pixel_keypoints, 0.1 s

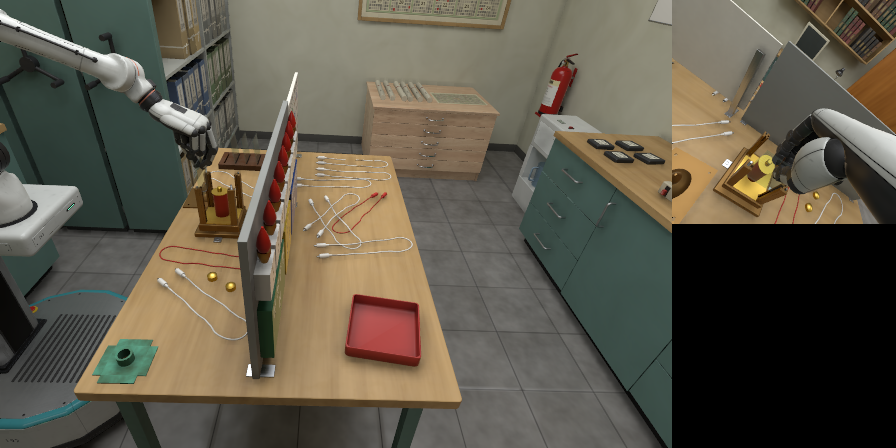R -402 -185 1148, 3 83 56, 100 -4 1, 0, tips 21 56 177, 33 76 178, 8 76 178, -14 61 79, -31 59 72. Base. Camera 753, 6 -82 -57

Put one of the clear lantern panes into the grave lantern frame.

R355365518362422517368421517t502514496i499493497m500493497r500500500l501500500 B500500500
